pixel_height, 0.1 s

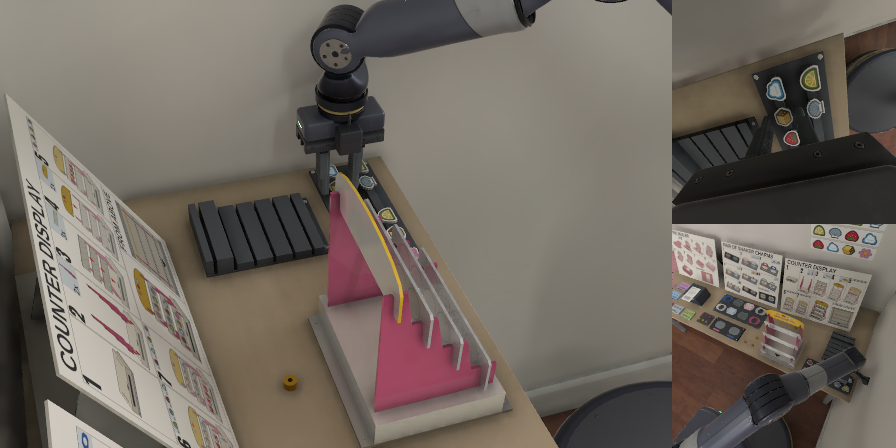R 23 765 995, 0 100 0, 95 0 31, 32. Base. Camera 788, 2 65 76, 100 -3 0

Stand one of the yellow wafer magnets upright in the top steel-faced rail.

R337182021500500500500
